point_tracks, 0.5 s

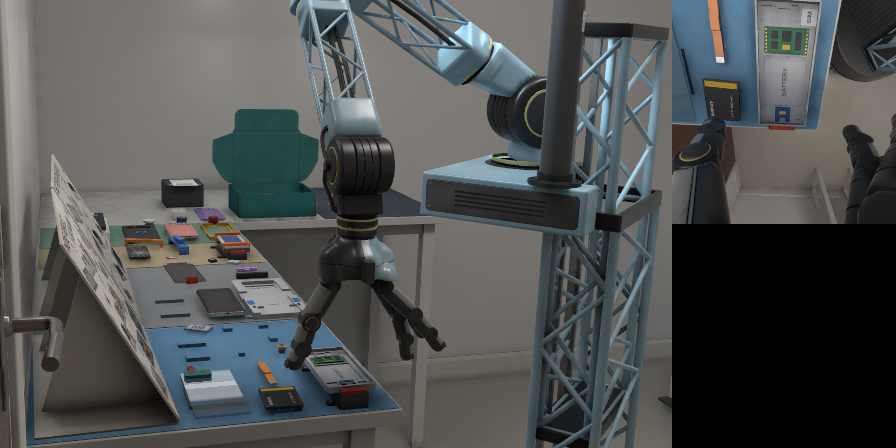R 24 188 1304, -3 98 21, 95 -3 30, 152, tips 0 -88 178, 30 124 157, 0 88 179, -30 125 157. Base. Camera 1336, 3 -98 -21
0: (354.1, 271.2, 1.279)
1: (294.9, 353.5, 1.278)
2: (404.9, 345.2, 1.329)
3: (0.000, -0.088, 0.178)
4: (0.030, 0.124, 0.157)
5: (0.000, 0.088, 0.179)
6: (-0.030, 0.125, 0.157)
base: (0.000, 0.000, 0.000)

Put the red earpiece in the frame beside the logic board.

0: (350.6, 270.9, 1.281)
1: (293.4, 352.9, 1.281)
2: (399.5, 344.9, 1.331)
3: (0.000, -0.085, 0.176)
5: (0.000, 0.082, 0.178)
6: (-0.030, 0.125, 0.156)
